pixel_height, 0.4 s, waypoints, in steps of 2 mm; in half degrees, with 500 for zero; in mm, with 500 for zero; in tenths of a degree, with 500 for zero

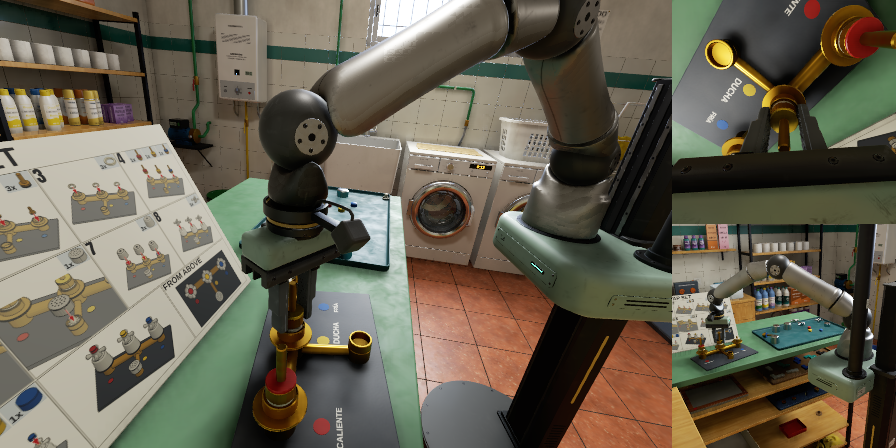R -33 264 323, 0 100 0, -68 0 -73, 29. Base. Camera 1210, 3 39 92, 100 -8 0

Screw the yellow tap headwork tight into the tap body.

R290313472501601500471 B500500500
